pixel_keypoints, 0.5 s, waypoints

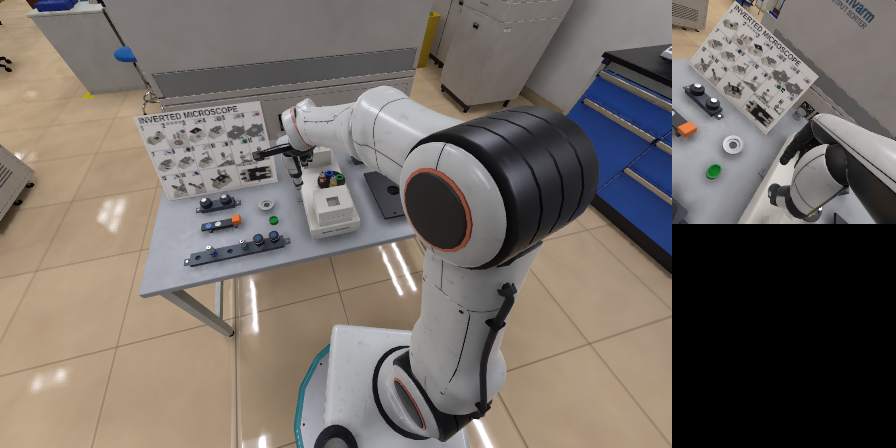R -131 -147 791, 1 59 81, -38 -74 55, 22, tips 22 36 176, 22 96 178, 9 62 106, -14 57 93, -30 55 84. Base. Camera 1434, 0 -60 -80

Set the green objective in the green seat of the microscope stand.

R439399477452450482441439476t500500500i500500500m500500500r500500499l500500499
